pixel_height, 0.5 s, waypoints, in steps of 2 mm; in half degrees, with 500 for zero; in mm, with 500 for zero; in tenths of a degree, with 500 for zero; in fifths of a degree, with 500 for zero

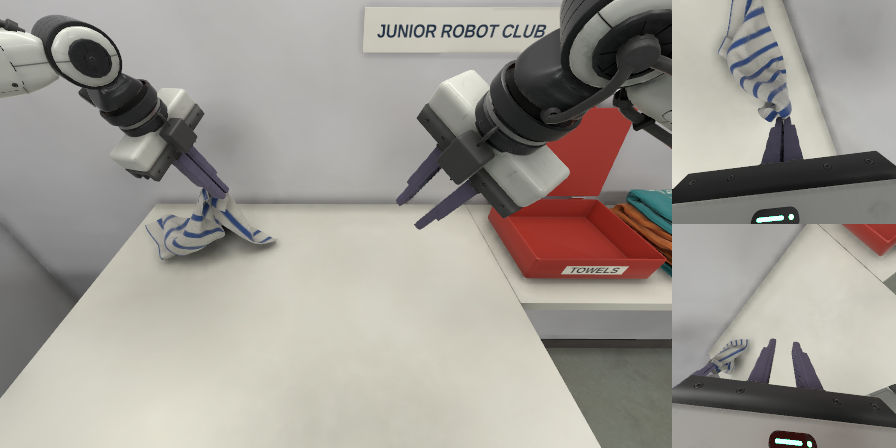R 110 240 318, -22 87 44, 57 48 -66, 30. L -215 295 446, 23 91 36, 30 -41 86, 2. Base. Head 0 40. Camera 1249, 0 64 76, 100 0 0

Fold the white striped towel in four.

R372206495508462487500 L211190475499502499498 B500500500 E500500
